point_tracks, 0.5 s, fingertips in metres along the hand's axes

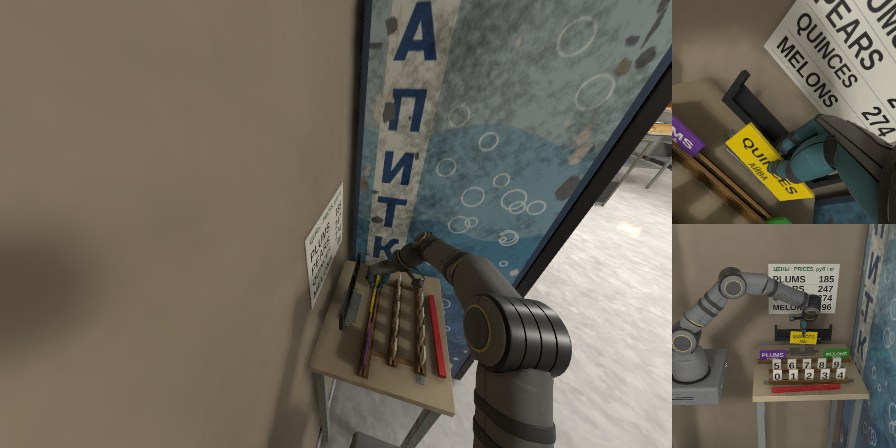R 125 197 707, -6 81 58, -96 -21 19, 1, tips 13 32 105, 18 45 106, 4 45 106. Base. Camera 709, 0 -82 -57
0: (381.3, 257.9, 0.637)
1: (377.9, 286.1, 0.705)
2: (371.2, 284.4, 0.709)
3 thumb: (0.013, 0.032, 0.105)
4 index: (0.018, 0.045, 0.106)
5 middle: (0.004, 0.045, 0.106)
base: (0.000, 0.000, 0.000)

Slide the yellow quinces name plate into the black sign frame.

0: (353.6, 256.2, 0.588)
1: (353.1, 285.7, 0.659)
2: (346.5, 284.0, 0.663)
3 thumb: (0.014, 0.037, 0.103)
4 index: (0.018, 0.041, 0.104)
5 middle: (0.004, 0.042, 0.105)
